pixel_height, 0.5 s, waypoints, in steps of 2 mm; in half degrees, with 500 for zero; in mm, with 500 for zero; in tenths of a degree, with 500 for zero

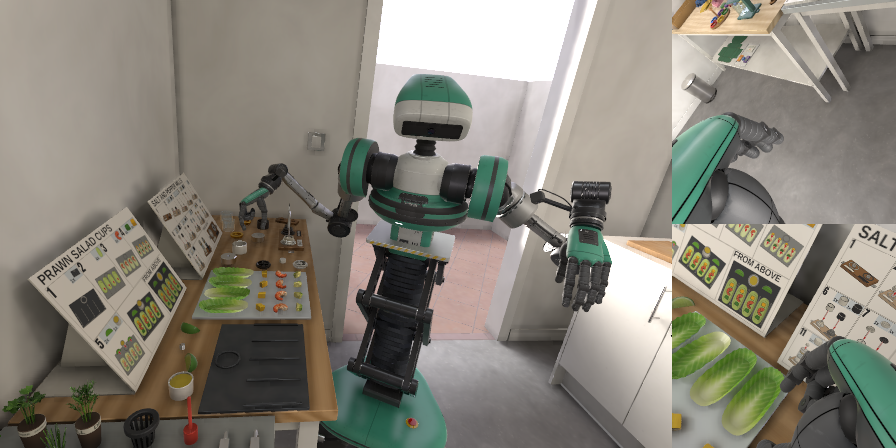R -244 435 1145, 16 93 -34, -91 1 -41, 31, tips 15 15 125, 15 78 126, 6 44 74, -10 40 65, -21 39 59. L 520 333 664, 0 100 0, 38 0 92, 96, tips 15 12 123, 21 -106 124, 4 -106 125, -13 -107 122, -28 -104 102. Base. Camera 1397, 3 33 94, 100 -10 0

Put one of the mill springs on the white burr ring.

R216261453499479501501t500500500i500500500m500500500r500500500l500501499 L563289532 B500500500
